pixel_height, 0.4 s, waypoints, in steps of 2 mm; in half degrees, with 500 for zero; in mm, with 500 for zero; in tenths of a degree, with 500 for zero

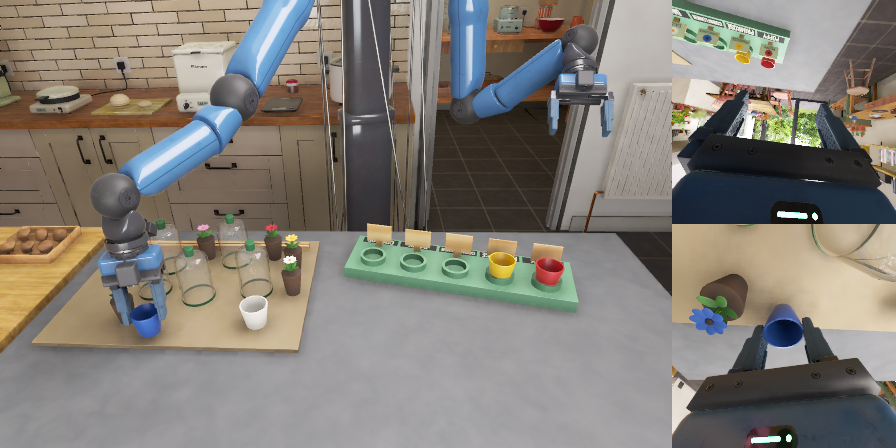R -369 537 633, 4 98 -18, 98 0 19, 50. L 512 326 947, -18 67 -72, 97 0 -24, 94. Base. Camera 1487, -2 50 87, 100 4 0

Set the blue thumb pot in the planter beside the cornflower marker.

R219273505500493500496 L579127581 B500500500
